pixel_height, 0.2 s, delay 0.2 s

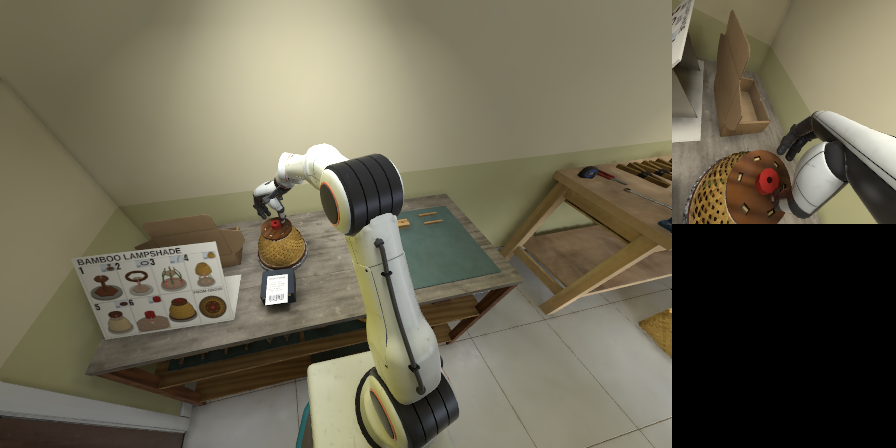R -255 621 656, 0 100 0, -83 0 55, 57, tips 12 27 176, 33 104 178, 9 105 178, -14 57 94, -30 56 85. Base. Camera 822, 0 71 71, 100 0 0

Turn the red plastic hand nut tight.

R264220200499501500501t515500501i500500500m500500500r500500500l501499500 B500500500
